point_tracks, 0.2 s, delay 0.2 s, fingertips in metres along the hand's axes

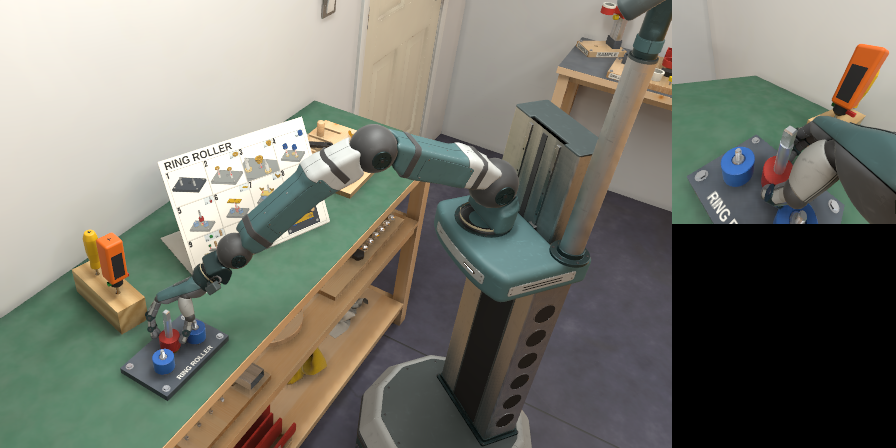R -358 237 1403, -17 97 17, -97 -19 13, 46, tips 15 16 124, 21 77 126, 4 77 125. Base. Camera 1133, 7 -78 -62
0: (174.9, 280.0, 1.383)
1: (182.4, 336.8, 1.399)
2: (153.5, 330.3, 1.408)
3 thumb: (0.015, 0.016, 0.124)
4 index: (0.021, 0.077, 0.126)
5 middle: (0.004, 0.077, 0.125)
base: (0.000, 0.000, 0.000)

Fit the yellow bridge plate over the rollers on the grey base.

0: (191.8, 248.1, 1.390)
1: (203.0, 305.5, 1.408)
2: (166.6, 296.8, 1.421)
3 thumb: (0.015, 0.007, 0.124)
4 index: (0.021, 0.086, 0.126)
5 middle: (0.004, 0.087, 0.125)
